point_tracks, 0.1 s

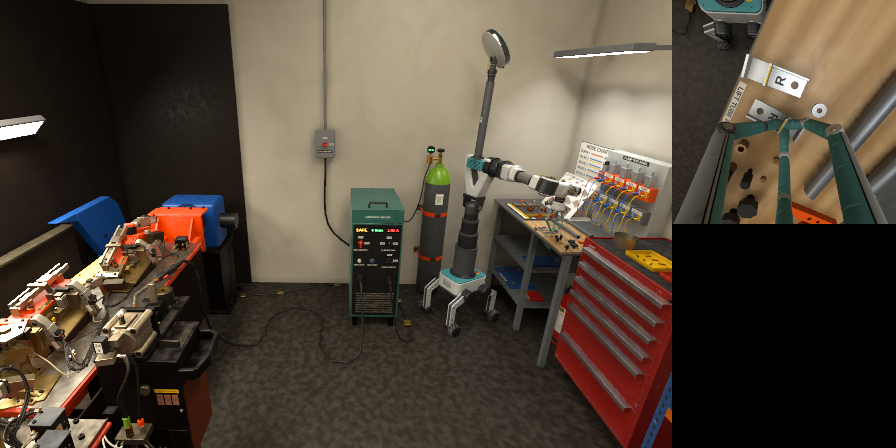R 1430 45 2522, 0 93 36, 100 1 -2, 0, tips 0 -9 199, 4 3 199, -4 3 199. Base. Camera 1830, 0 -93 -36
0: (555.7, 212.7, 2.479)
1: (550.3, 229.8, 2.522)
2: (553.4, 229.9, 2.522)
3: (0.000, -0.009, 0.199)
4: (0.004, 0.003, 0.199)
5: (-0.004, 0.003, 0.199)
base: (0.000, 0.000, 0.000)

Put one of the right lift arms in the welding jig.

0: (556.3, 209.3, 2.476)
1: (549.8, 226.5, 2.519)
2: (555.1, 226.5, 2.519)
3: (0.000, 0.007, 0.193)
4: (-0.015, -0.008, 0.189)
5: (0.015, -0.009, 0.189)
